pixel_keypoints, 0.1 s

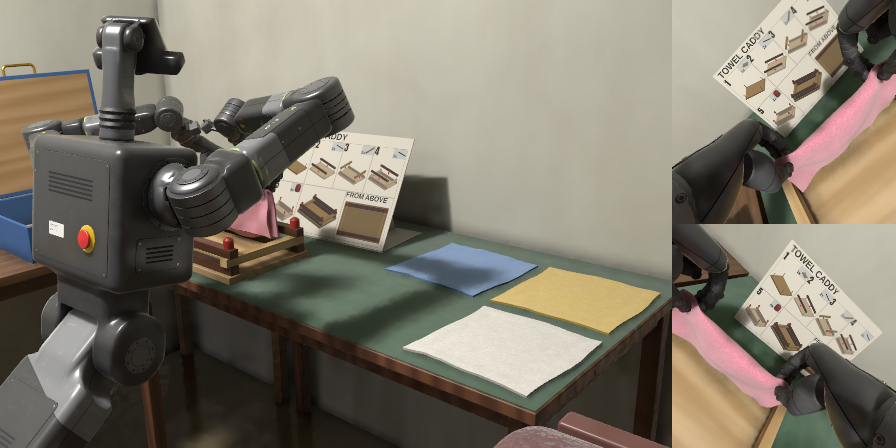R -178 -77 1743, 3 96 29, 55 -25 79, 2, tips 16 41 123, 23 58 125, 8 58 124, -10 43 56, -22 42 51. L -314 -102 1873, 2 96 29, -80 19 -56, 2, tips 16 -41 122, 22 -58 125, 5 -57 124, -10 -43 56, -22 -42 51. Base. Camera 1349, -3 -96 -29

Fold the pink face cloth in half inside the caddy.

R424379500425452502428450498t502523489i498485494m498488494r500500500l501499500 L378373499378440501383439498t503478489i498513495m500512494r500501500l500500500 B500500500
